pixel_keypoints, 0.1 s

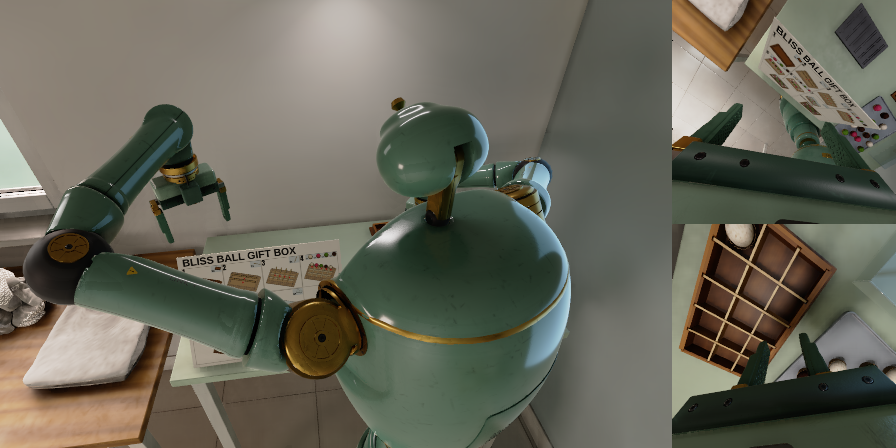R 292 28 1273, 4 79 62, 81 34 -48, 42. L -287 2 769, 3 79 61, 81 -38 44, 110. Base. Camera 891, -3 -79 -61

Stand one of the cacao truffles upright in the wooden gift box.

R582481470570520472586529471 L346425500 B500500500
